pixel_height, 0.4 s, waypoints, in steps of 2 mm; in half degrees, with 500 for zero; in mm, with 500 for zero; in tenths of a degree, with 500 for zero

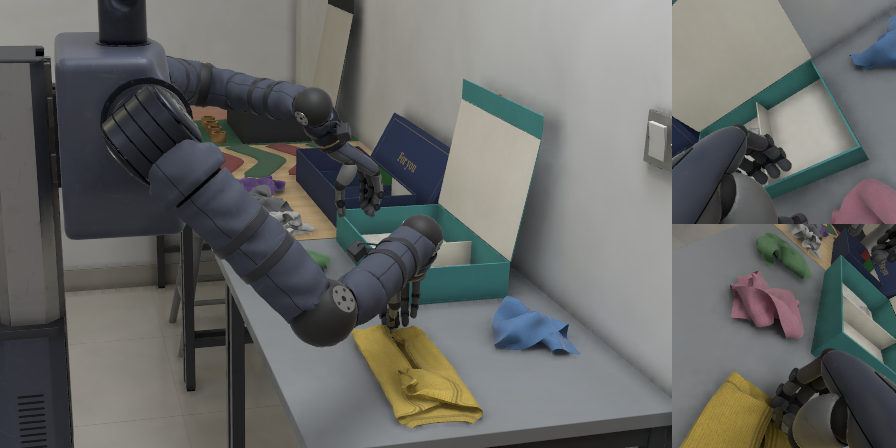R 114 724 1678, 0 100 0, -19 0 98, 0, tips 16 47 121, 22 59 126, 4 53 123, -12 51 122, -28 54 109. L 53 583 1894, -7 100 -4, -90 -8 -42, 44, tips 15 -17 125, 21 -76 125, 4 -77 125, -13 -78 122, -27 -80 110. Base. Camera 1556, 1 31 95, 100 -2 0

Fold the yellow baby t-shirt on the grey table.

R389322415500500500500t502511495i499487495m500499499r500501500l500500500 L356209486500500500501t500500500i500500500m500500500r500500500l500500500 B500500500
